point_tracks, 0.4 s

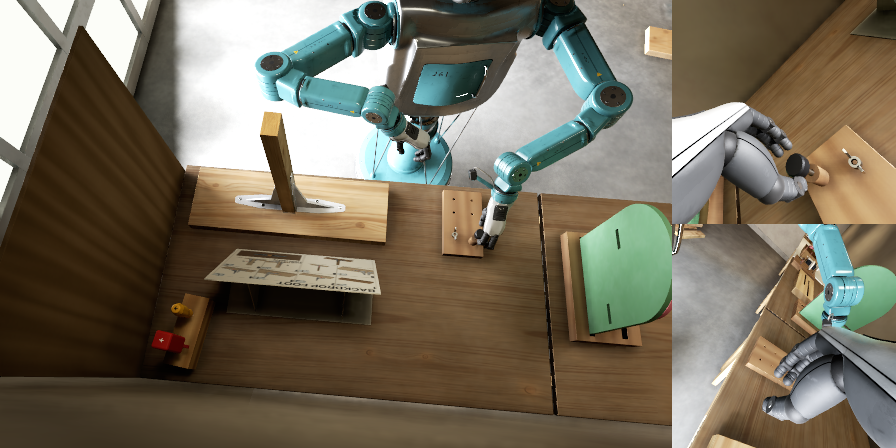R 202 -195 1200, 0 33 94, 96 27 -9, 27, tips 15 26 125, 21 68 125, 4 68 125. L 415 23 1248, 0 33 94, 9 -94 33, 38, tips 15 -21 124, 21 -73 125, 5 -75 125. Base. Camera 1294, 1 -33 -94
0: (416.8, 128.1, 1.087)
1: (400.5, 149.5, 1.202)
2: (417.4, 153.9, 1.198)
3: (0.015, 0.026, 0.125)
4: (0.021, 0.068, 0.125)
5: (0.004, 0.068, 0.125)
10: (496.1, 216.6, 1.135)
11: (481.1, 221.5, 1.258)
12: (481.6, 240.9, 1.239)
13: (0.015, -0.021, 0.124)
14: (0.021, -0.073, 0.125)
15: (0.005, -0.075, 0.125)
base: (0.000, 0.000, 0.000)

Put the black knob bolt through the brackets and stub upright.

0: (416.8, 127.9, 1.087)
1: (400.6, 149.4, 1.202)
2: (417.3, 153.8, 1.198)
4: (0.021, 0.068, 0.126)
10: (494.6, 218.1, 1.147)
11: (479.8, 222.5, 1.270)
12: (480.2, 242.9, 1.250)
13: (0.015, -0.018, 0.124)
14: (0.021, -0.075, 0.125)
